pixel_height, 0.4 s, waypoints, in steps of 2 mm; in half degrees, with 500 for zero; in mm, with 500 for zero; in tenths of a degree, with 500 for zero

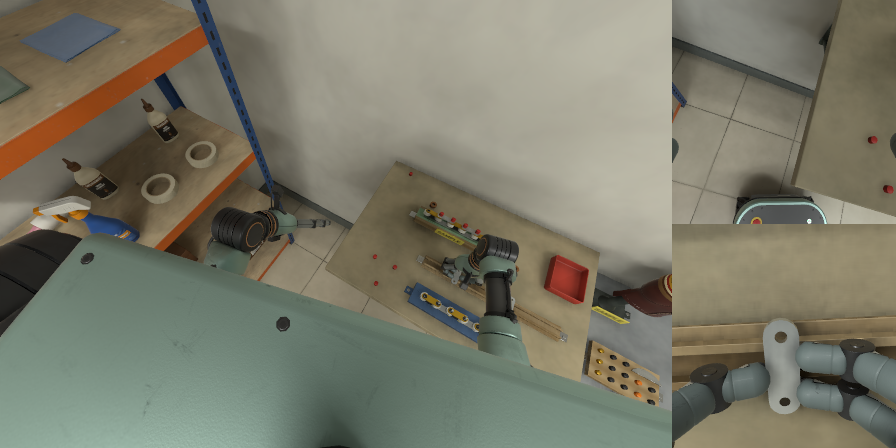R 394 811 224, 0 100 1, -85 0 53, 13, tips 0 -16 129, 12 14 130, -12 14 130. L -97 592 323, 34 78 52, 93 -20 -30, 126, tips 0 75 145, 12 -74 147, -12 -74 147. Base. Camera 1687, 0 89 46, 100 0 0

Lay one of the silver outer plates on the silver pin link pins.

R457279446500531500487t500505498i500496498m500496499 L299217547500500500500 B500500500
